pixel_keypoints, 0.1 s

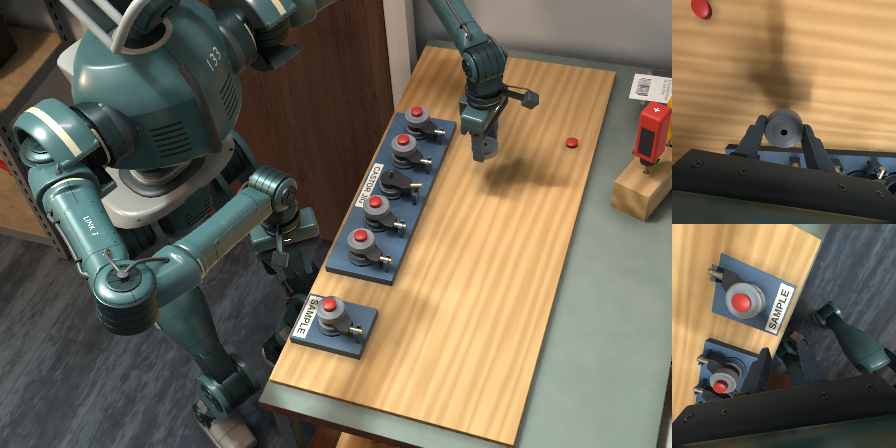R -73 78 1631, 13 65 75, -96 27 -6, 37. L 287 -151 1796, 13 64 76, -50 70 -50, 47. Base. Camera 1390, -12 -65 -75

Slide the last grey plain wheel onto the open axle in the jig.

R446499500473558500442572500 L614318492610402494622373491 B500500500
